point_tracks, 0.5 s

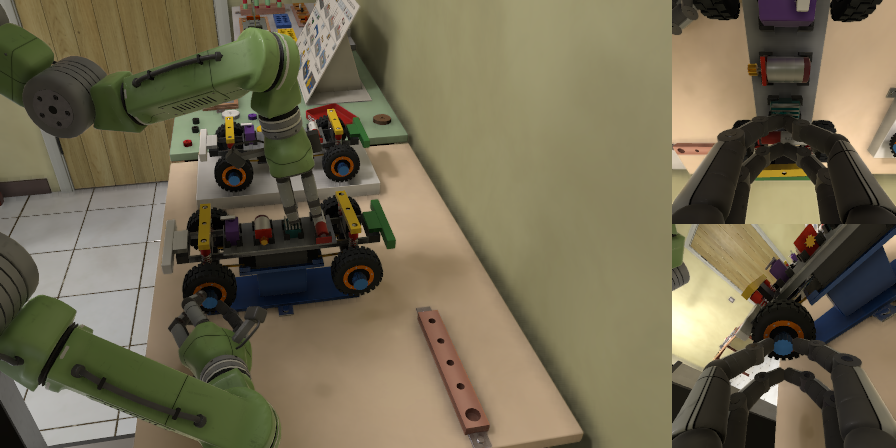R -196 131 831, -36 -38 85, 71 48 52, 16, tips 19 -17 146, 18 16 146, -18 6 143, -18 -6 143. L -51 -20 898, 17 78 61, -16 -58 80, 0, tips 18 3 145, 18 -6 145, -18 -5 145, -18 4 146. Base. Camera 670, 0 -81 -58
0: (218.2, 358.8, 0.729)
1: (192.7, 306.6, 0.821)
2: (213.1, 316.4, 0.840)
3: (0.019, -0.017, 0.146)
4: (0.018, 0.016, 0.146)
5: (-0.018, 0.006, 0.143)
6: (-0.018, -0.006, 0.143)
10: (286.5, 145.9, 0.825)
11: (302.5, 206.8, 0.906)
12: (303.9, 213.9, 0.890)
13: (0.018, 0.003, 0.145)
14: (0.018, -0.006, 0.145)
15: (-0.018, -0.005, 0.145)
16: (-0.018, 0.004, 0.146)
base: (0.000, 0.000, 0.000)

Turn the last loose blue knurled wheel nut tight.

0: (215.9, 350.9, 0.722)
1: (196.7, 299.5, 0.819)
2: (198.4, 312.3, 0.827)
3: (0.019, -0.003, 0.141)
4: (0.018, -0.004, 0.138)
5: (-0.018, -0.003, 0.138)
6: (-0.018, 0.004, 0.139)
10: (285.8, 152.6, 0.832)
11: (301.7, 212.4, 0.913)
12: (303.2, 219.5, 0.897)
13: (0.018, -0.027, 0.125)
14: (0.018, 0.036, 0.113)
15: (-0.018, 0.035, 0.113)
16: (-0.018, -0.036, 0.113)
